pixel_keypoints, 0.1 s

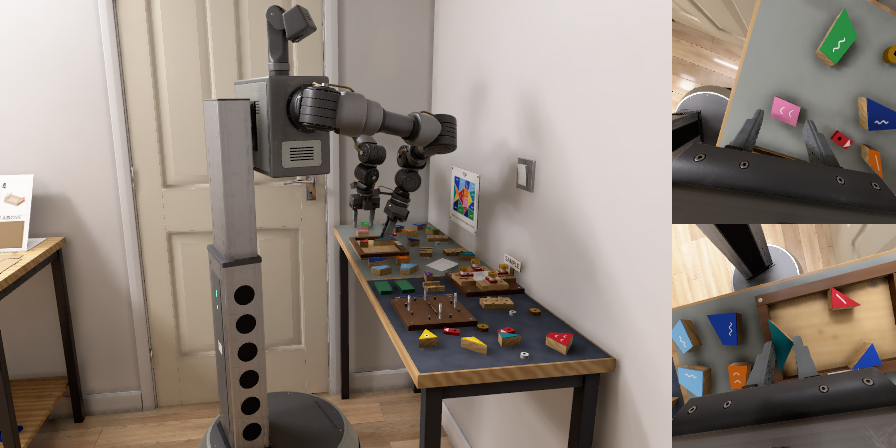R 168 43 1777, -36 92 17, -13 -23 96, 26. L 106 -1 2038, -4 90 43, 96 -8 26, 55. Base. Camera 527, -1 -97 -23

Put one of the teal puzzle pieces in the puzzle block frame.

R560469499549519502546515497 L528456500 B500500500
